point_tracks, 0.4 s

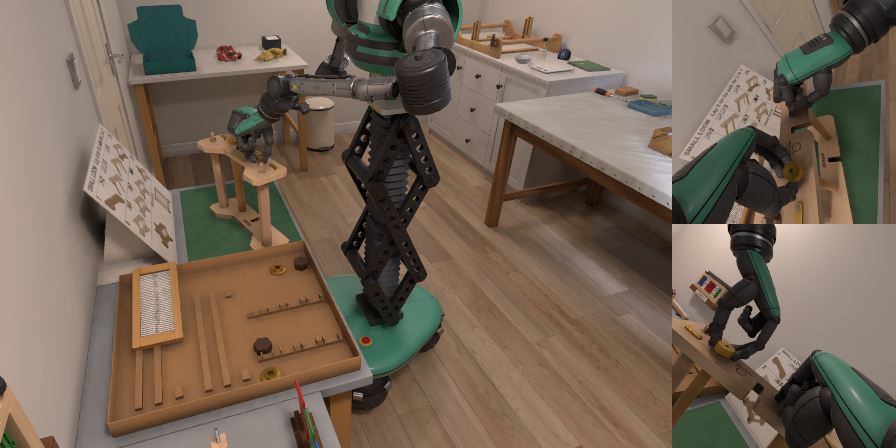R -262 -212 1276, -40 92 0, -48 -21 -85, 0, tips 21 44 80, 17 48 125, 6 44 74, -10 41 66, -22 39 59. L -197 -169 1194, 3 85 52, 90 20 -38, 14, tips 16 -31 123, 23 -65 125, 6 -56 123, -10 -40 62, -21 -39 56. Base. Camera 750, 0 -84 -54
0: (256.3, 104.3, 1.276)
1: (241.2, 146.1, 1.284)
2: (236.4, 143.5, 1.267)
3: (0.021, 0.044, 0.080)
4: (0.017, 0.048, 0.125)
5: (0.006, 0.044, 0.074)
6: (-0.010, 0.041, 0.066)
7: (-0.022, 0.039, 0.059)
10: (252.2, 110.7, 1.132)
11: (263.4, 157.8, 1.188)
12: (252.1, 155.8, 1.201)
13: (0.016, -0.031, 0.123)
14: (0.023, -0.065, 0.125)
15: (0.006, -0.056, 0.123)
16: (-0.010, -0.040, 0.062)
17: (-0.021, -0.039, 0.056)
base: (0.000, 0.000, 0.000)

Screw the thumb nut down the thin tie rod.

0: (255.5, 109.2, 1.281)
1: (241.1, 151.0, 1.291)
2: (236.3, 148.7, 1.274)
3: (0.021, 0.044, 0.081)
4: (0.017, 0.045, 0.123)
5: (0.006, 0.043, 0.075)
7: (-0.022, 0.038, 0.060)
10: (251.7, 113.2, 1.134)
11: (258.6, 160.5, 1.189)
12: (256.7, 157.4, 1.206)
13: (0.017, -0.039, 0.121)
14: (0.023, -0.058, 0.123)
15: (0.006, -0.055, 0.123)
16: (-0.009, -0.040, 0.058)
17: (-0.020, -0.040, 0.052)
